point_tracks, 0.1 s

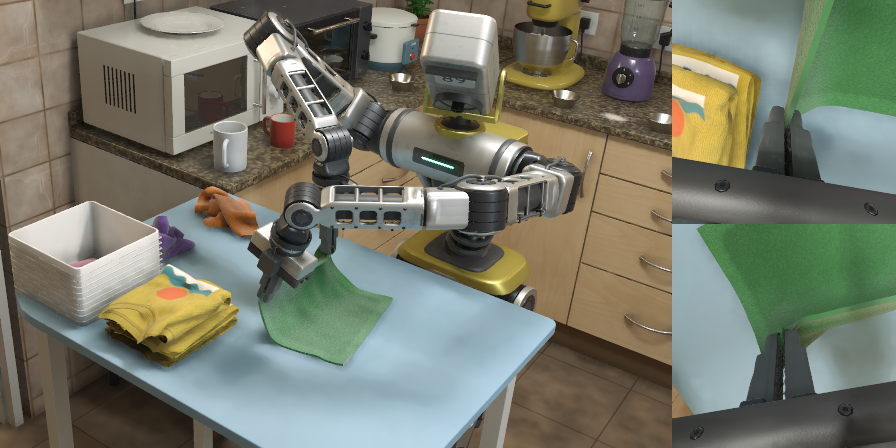R -14 41 1658, -3 90 44, -62 33 -71, 4. L -123 122 1517, -34 73 60, 74 59 -30, 3. Base. Camera 906, 6 -89 -46
0: (329.3, 187.5, 1.605)
1: (331.4, 242.3, 1.666)
2: (323.5, 246.6, 1.649)
10: (285.8, 243.6, 1.445)
11: (269.9, 296.0, 1.514)
12: (260.7, 288.1, 1.521)
base: (0.000, 0.000, 0.000)

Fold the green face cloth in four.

0: (338.6, 189.0, 1.597)
1: (339.4, 244.2, 1.658)
2: (333.3, 247.9, 1.643)
10: (301.3, 246.8, 1.436)
11: (281.7, 298.0, 1.505)
12: (273.4, 290.8, 1.510)
